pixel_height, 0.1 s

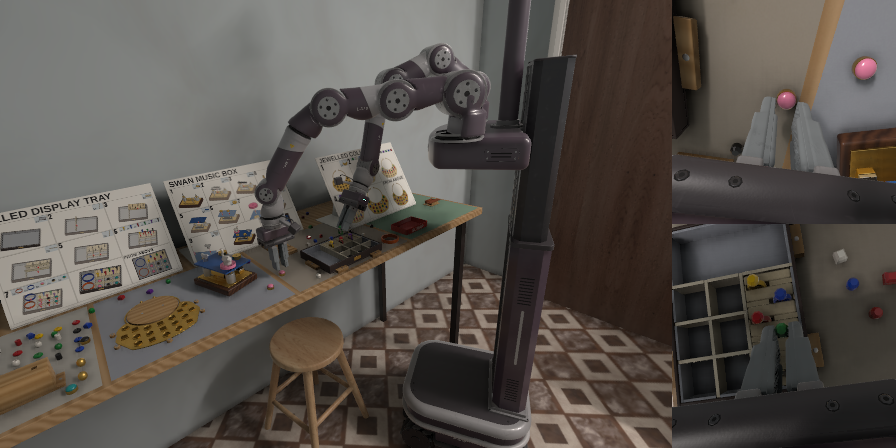R -8 431 1087, -45 82 -36, -63 -1 78, 11. L -200 461 898, 1 100 1, -78 1 -63, 18. Base. Camera 497, -3 36 93, 100 7 0

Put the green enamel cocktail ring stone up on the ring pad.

R342226061500500500489 L279263036
